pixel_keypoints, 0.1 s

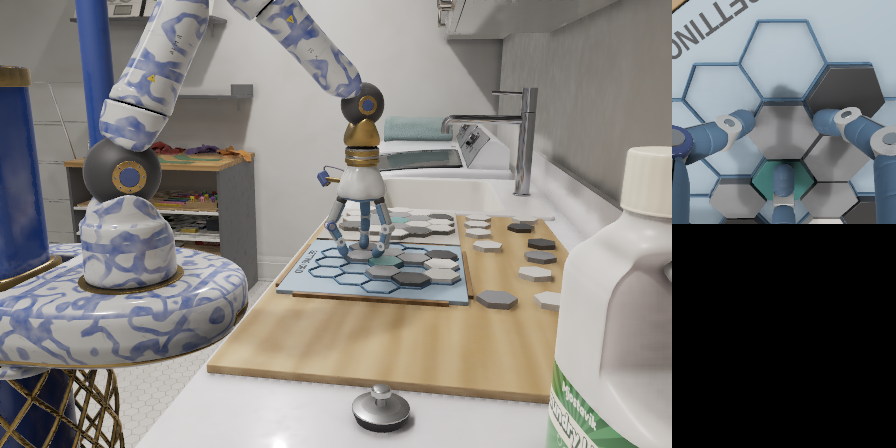R 46 40 1014, 0 97 25, 94 -9 33, 51, tips 0 -33 147, 29 17 147, -29 16 147. Base. Camera 328, 0 -97 -24

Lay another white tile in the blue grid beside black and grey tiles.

R525432499507533500541527499t500500500i499500500m500500500 B500500500
